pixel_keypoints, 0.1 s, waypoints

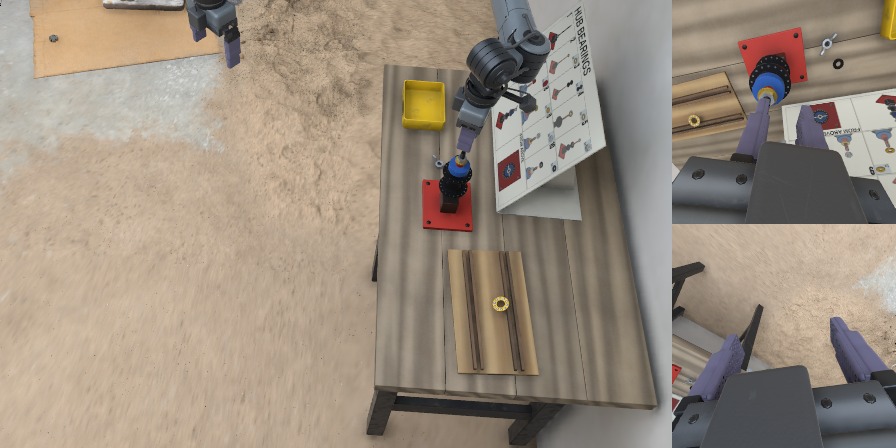R -245 -362 1472, -5 54 84, -72 -61 35, 94. L 266 -173 1448, -5 53 84, 43 -75 50, 31. Base. Camera 2153, 5 -54 -84

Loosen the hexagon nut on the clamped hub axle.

R374166500 L642311499636361498623383500 B500500500
